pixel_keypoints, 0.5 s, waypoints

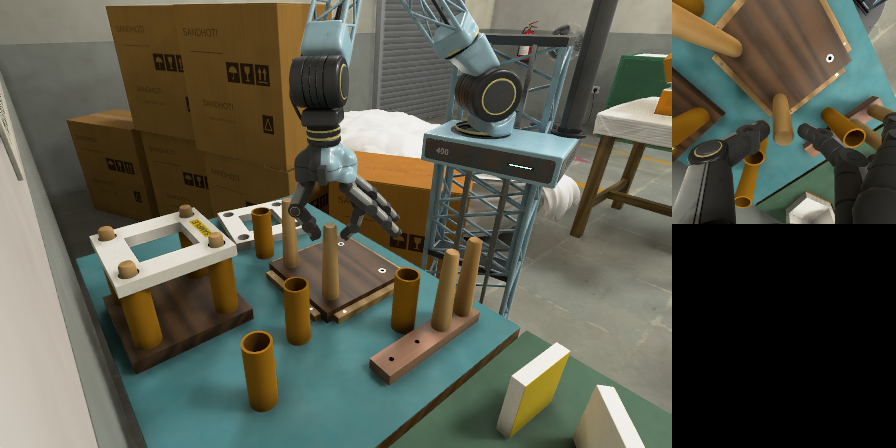R -11 11 776, 5 88 47, 100 -1 -10, 37, tips 0 -31 175, 30 124 157, 0 29 178, -30 125 157. Base. Camera 1453, 0 -88 -47

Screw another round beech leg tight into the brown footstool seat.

R490423498482511490505504514t500505500i500499501m500494500r500500500 B500500500
